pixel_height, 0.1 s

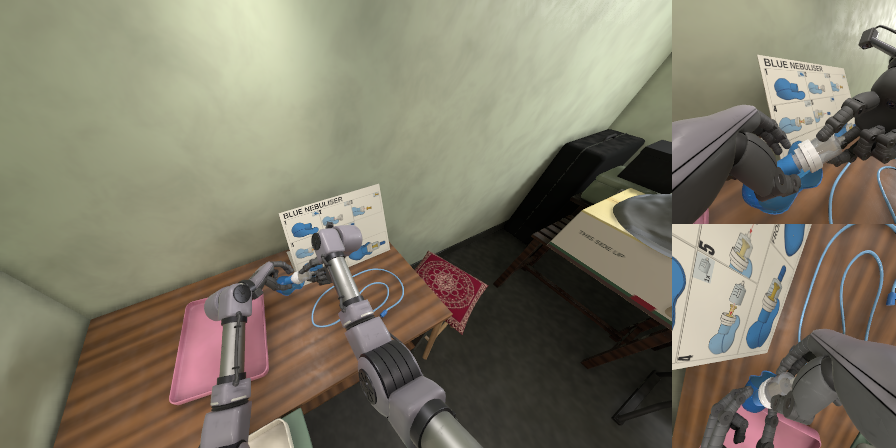R -97 640 421, -88 47 -9, 46 88 12, 27, tips 13 25 124, 22 66 125, 5 69 125, -12 43 56, -28 40 51. L -161 661 415, 67 71 22, 11 20 -97, 38, tips 15 -20 124, 23 -73 125, 5 -73 126, -11 -40 66, -27 -38 60. Base. Head -13 44. Camera 787, 0 70 72, 100 0 0

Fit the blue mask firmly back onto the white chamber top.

R306272146500500500485t507542481i498478492m500479491r500500500l500500500 L286279122500500500501t500500500i500500500r500500500l500500500 B500500500 E500500
